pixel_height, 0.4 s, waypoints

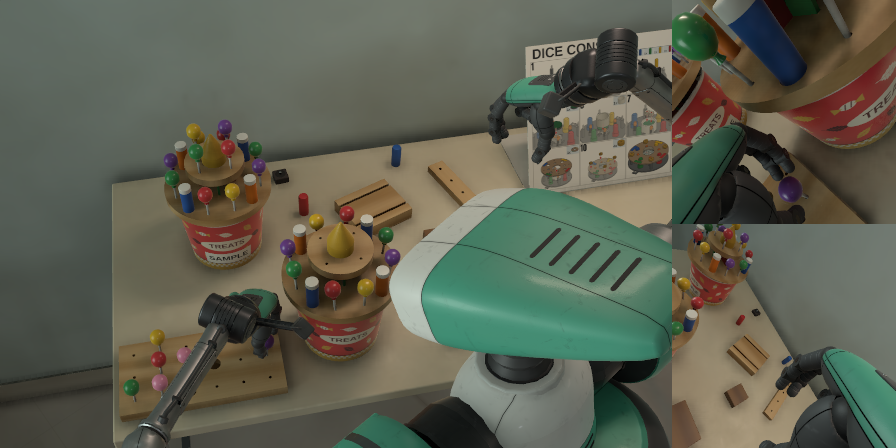R 271 769 879, 1 100 0, -67 1 74, 53, tips 15 13 124, 24 80 125, 7 81 125, -10 40 66, -21 39 59. L -120 1059 727, 0 100 -1, -17 -1 -99, 32, tips 15 -23 124, 24 -71 125, 6 -71 125, -10 -40 66, -22 -39 60. Base. Camera 1126, 0 73 68, 100 0 0

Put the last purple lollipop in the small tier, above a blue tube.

R518143357500500500501t500500500i500500500m500500500r500500500l500500500 L264338068500500500492t500496500i500504500m500505500r500500499l500500500 B500500500
